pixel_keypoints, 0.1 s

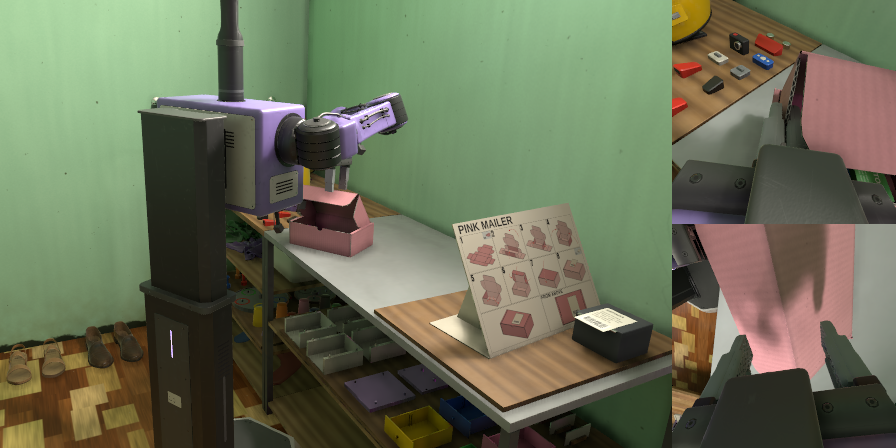R 1 -120 1871, -8 97 21, 52 -14 84, 73. L -119 -66 1953, 48 5 88, 86 16 -48, 6. Base. Camera 649, 4 -95 -30

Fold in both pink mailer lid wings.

R497394516486448509500448510 L444465500466470502462470499 B500500500
